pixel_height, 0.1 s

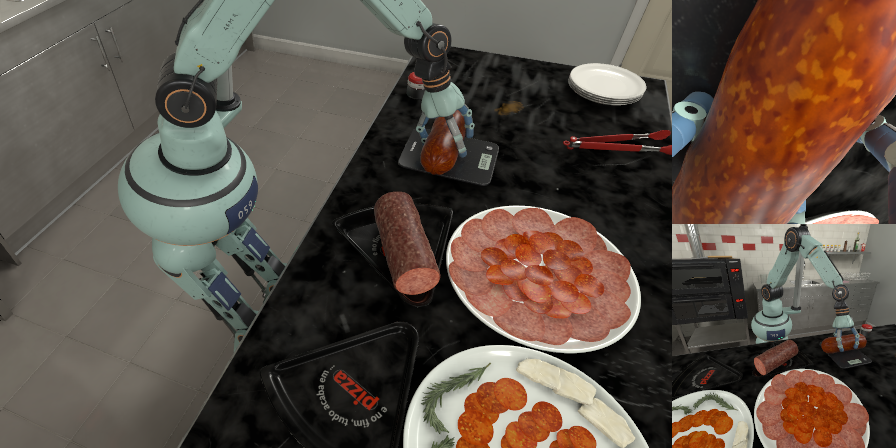R 267 677 928, 33 94 -9, 87 -34 -36, 90, tips 0 -62 150, 36 32 150, -37 32 150. Camera 733, -1 72 70, 100 1 0

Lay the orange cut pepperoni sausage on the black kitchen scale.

R450142052500500500552t500479497i544512492m456513492
